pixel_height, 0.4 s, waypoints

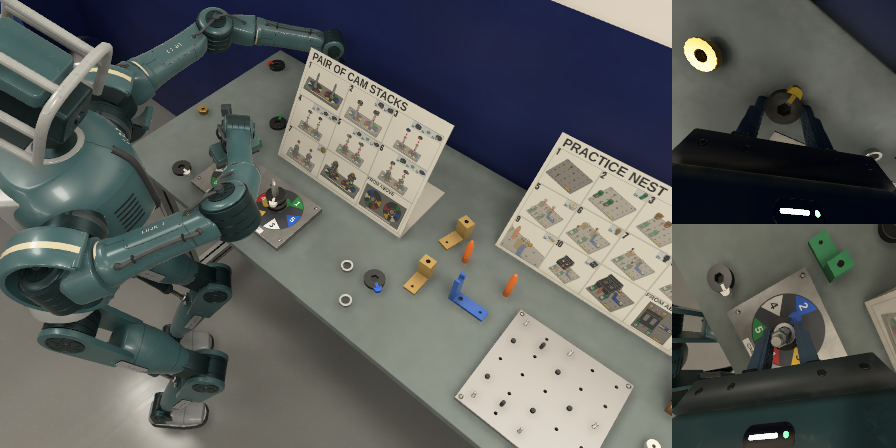R -266 967 899, -25 90 36, 84 1 55, 29. L -13 1024 1177, 0 100 -1, 91 0 -42, 49. Base. Camera 1038, 0 81 59, 100 0 0

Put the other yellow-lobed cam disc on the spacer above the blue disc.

R232162071500500500513 L332105014500500500490 B500500500
